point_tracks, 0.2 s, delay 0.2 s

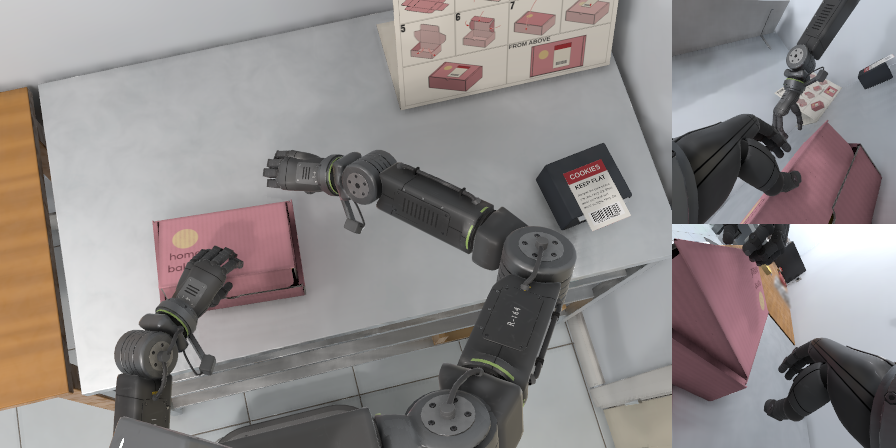R -79 -71 1357, -21 -1 98, -97 -11 -21, 37, tips 13 14 105, 18 65 105, 4 63 105, -10 63 102, -23 64 91. L -167 82 1276, 33 -12 94, -36 90 25, 27, tips 13 -20 104, 17 -60 106, 4 -59 105, -11 -60 102, -23 -61 92. Base. Camera 1402, 0 -29 -96
0: (300.5, 177.9, 1.240)
1: (305.0, 183.3, 1.363)
2: (272.2, 179.1, 1.352)
3: (0.013, 0.014, 0.105)
4: (0.018, 0.065, 0.105)
5: (0.004, 0.063, 0.105)
6: (-0.010, 0.063, 0.102)
7: (-0.023, 0.064, 0.091)
10: (193.5, 289.6, 1.164)
11: (225.8, 287.4, 1.282)
12: (235.5, 261.4, 1.270)
13: (0.013, -0.020, 0.104)
14: (0.017, -0.060, 0.106)
15: (0.004, -0.059, 0.105)
16: (-0.011, -0.060, 0.102)
17: (-0.023, -0.061, 0.092)
base: (0.000, 0.000, 0.000)

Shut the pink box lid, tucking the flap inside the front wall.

0: (309.2, 177.7, 1.231)
1: (309.7, 183.2, 1.352)
2: (285.0, 178.3, 1.344)
3: (0.013, 0.017, 0.105)
4: (0.018, 0.062, 0.106)
5: (0.003, 0.062, 0.105)
10: (191.1, 285.1, 1.162)
11: (221.5, 286.6, 1.280)
12: (233.4, 261.0, 1.270)
13: (0.013, -0.019, 0.104)
14: (0.017, -0.060, 0.105)
15: (0.003, -0.059, 0.105)
16: (-0.011, -0.059, 0.102)
17: (-0.023, -0.062, 0.092)
